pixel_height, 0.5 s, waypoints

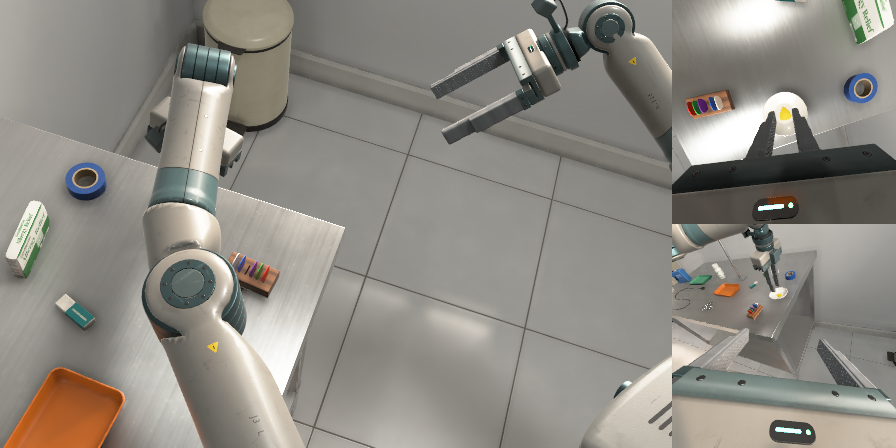R 260 951 827, -80 56 -20, 1 35 94, 128. L -131 1075 721, -14 98 -11, -88 -8 46, 30. Camera 1132, 8 84 54, 100 -10 0

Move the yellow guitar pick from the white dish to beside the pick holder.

R445109181500500500500 L183200046504488488500
